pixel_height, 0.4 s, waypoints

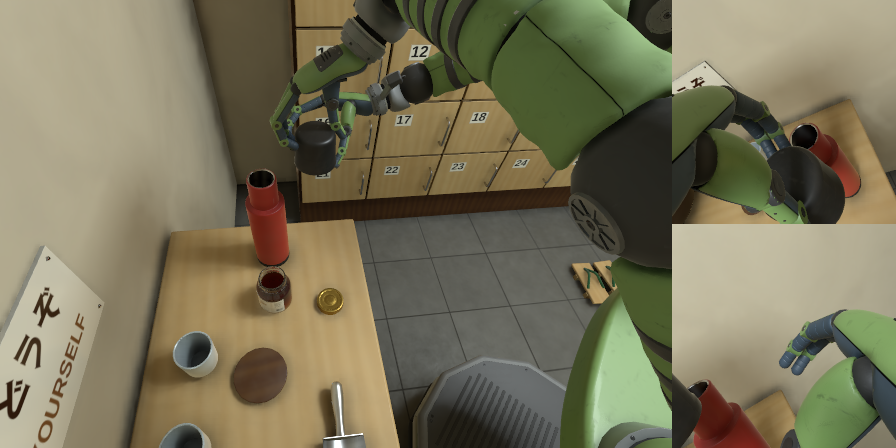R -24 477 575, -52 53 -67, -84 -15 53, 104, tips 15 -18 143, 23 101 144, 6 101 144. L -9 378 487, 1 100 0, 95 0 31, 72, tips 16 0 146, 23 -88 144, 6 -87 144. Camera 720, 4 78 62, 100 -5 0

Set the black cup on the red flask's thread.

R289184194500500500499t500500500i500500500 L262138342500473500485t501465502i498529495m500517497
